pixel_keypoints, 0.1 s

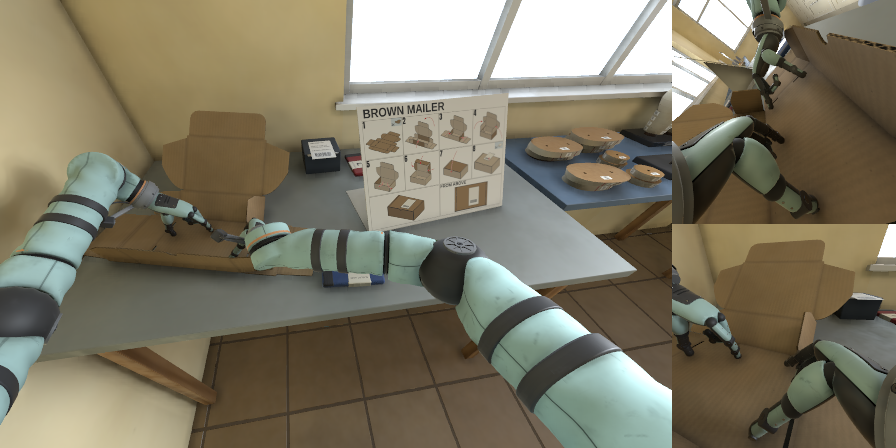R -230 42 575, -69 45 56, 12 -70 70, 56, tips 13 -9 104, 13 84 106, 5 36 62. L -361 17 605, 0 65 76, -99 12 -11, 54, tips 14 8 102, 13 -80 105, 5 -37 62. Base. Head -3 30. Camera 455, 1 -71 -70

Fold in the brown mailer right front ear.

R441489489410540504420512487t500513502i500489502m500500499 L336466526348518522372515519t503498500i503506502m500501501 B500500500 E499500
